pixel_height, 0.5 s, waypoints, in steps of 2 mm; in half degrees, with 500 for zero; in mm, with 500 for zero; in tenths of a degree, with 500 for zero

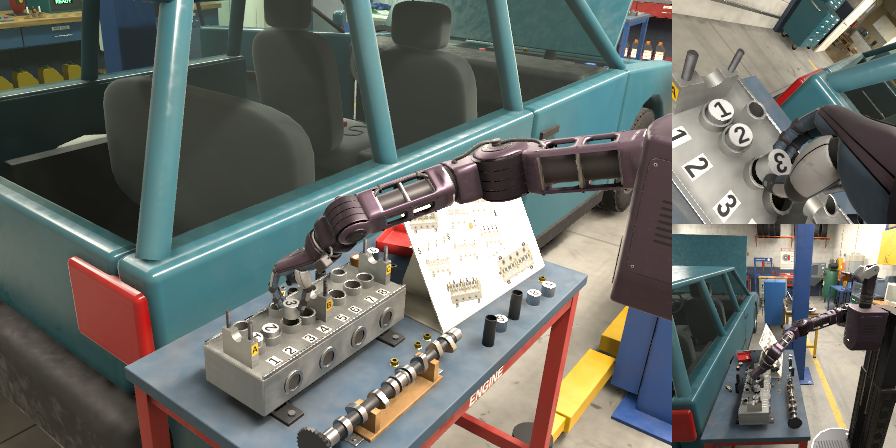R -67 605 993, -1 100 0, -91 -1 42, 24, tips 13 21 104, 20 57 105, 6 57 105, -8 34 48, -18 34 43. Base. Camera 1559, 1 41 91, 100 -2 0

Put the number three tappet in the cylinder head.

R290310469500500501485t501514496i499493498m500492497r500500500l500500500 B500500500
